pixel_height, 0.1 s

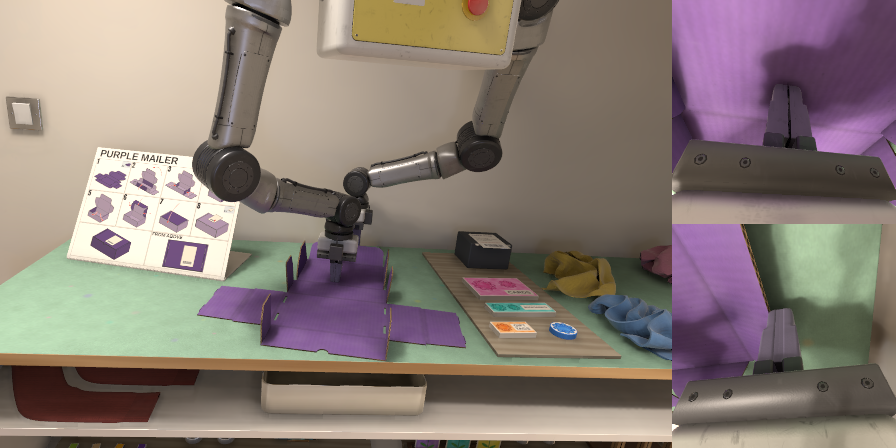R 80 419 1231, 0 100 1, 11 -1 99, 0. L 32 451 1049, 0 100 0, 99 0 -11, 0. Base. Camera 466, 2 29 96, 100 -7 0

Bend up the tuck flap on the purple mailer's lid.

R352242038499500500501 L334275011500500500505 B500500500
